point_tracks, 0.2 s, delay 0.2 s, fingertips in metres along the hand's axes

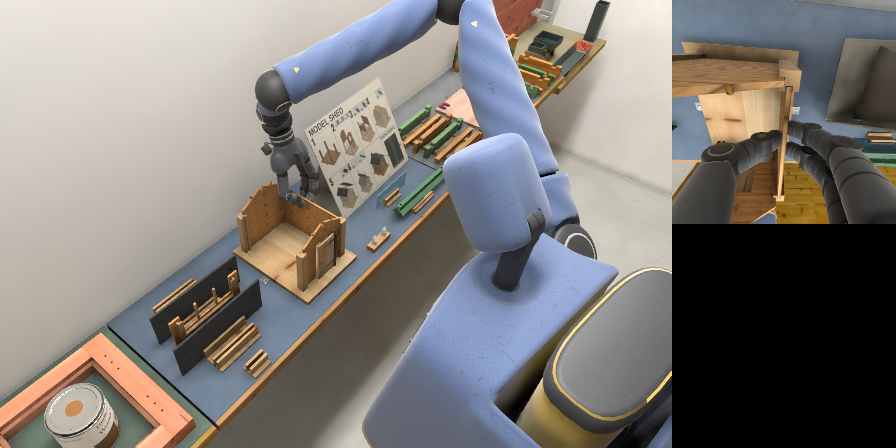R -89 -68 1377, 23 77 59, 62 -59 53, 0, tips 0 -12 176, 15 10 178, -15 10 178. Base. Camera 1066, 2 -71 -70
0: (288.9, 159.4, 1.306)
1: (299.2, 199.7, 1.372)
2: (304.1, 195.5, 1.383)
3 thumb: (0.000, -0.012, 0.176)
4 index: (0.015, 0.010, 0.178)
5 middle: (-0.015, 0.010, 0.178)
base: (0.000, 0.000, 0.000)

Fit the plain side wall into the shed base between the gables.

0: (289.0, 160.4, 1.308)
1: (297.9, 201.6, 1.372)
2: (305.2, 195.4, 1.387)
3 thumb: (0.000, -0.018, 0.176)
4 index: (0.015, 0.016, 0.178)
5 middle: (-0.015, 0.016, 0.178)
